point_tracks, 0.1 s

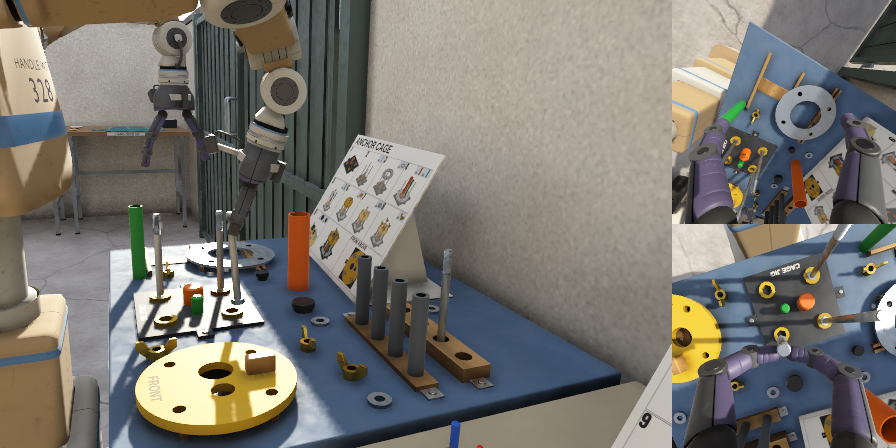R -161 15 848, -35 91 23, -3 -26 96, 5, tips 0 -12 130, 0 10 131. L -334 -140 1129, -3 97 24, 61 -17 77, 126, tips 0 75 146, 0 -74 147. Base. Camera 367, 3 -97 -24
0: (257.4, 161.8, 0.821)
1: (232.1, 235.0, 0.836)
2: (234.5, 230.5, 0.861)
3: (0.000, -0.012, 0.130)
4: (0.000, 0.010, 0.131)
10: (173.5, 97.6, 1.100)
11: (203.6, 153.8, 1.185)
12: (145.1, 159.0, 1.072)
13: (0.000, 0.075, 0.146)
14: (0.000, -0.074, 0.147)
base: (0.000, 0.000, 0.000)

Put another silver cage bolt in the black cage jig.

0: (257.9, 162.8, 0.821)
1: (232.3, 235.3, 0.839)
2: (234.0, 231.7, 0.858)
3: (0.000, -0.003, 0.124)
4: (0.000, -0.006, 0.121)
10: (173.5, 97.6, 1.100)
11: (203.5, 153.7, 1.185)
12: (145.1, 159.0, 1.072)
